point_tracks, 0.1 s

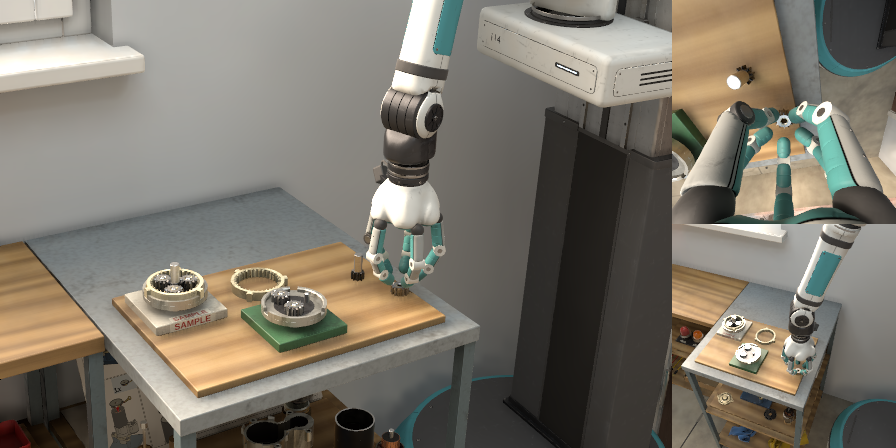R 97 71 1665, -4 91 42, 82 27 -50, 29, tips 0 -23 147, 22 -7 146, 13 18 146, -13 18 146, -21 -7 146. Camera 812, 4 -91 -42
0: (405.2, 196.6, 1.614)
1: (386.1, 265.9, 1.677)
2: (414.4, 275.4, 1.652)
3: (0.000, -0.023, 0.147)
4: (0.022, -0.007, 0.146)
5: (0.013, 0.018, 0.146)
6: (-0.013, 0.018, 0.146)
7: (-0.021, -0.007, 0.146)

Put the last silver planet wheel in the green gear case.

0: (405.3, 199.9, 1.616)
1: (384.2, 268.2, 1.681)
2: (416.0, 279.1, 1.653)
3: (0.000, -0.026, 0.146)
4: (0.025, -0.008, 0.146)
5: (0.015, 0.021, 0.146)
6: (-0.015, 0.021, 0.146)
7: (-0.024, -0.008, 0.146)
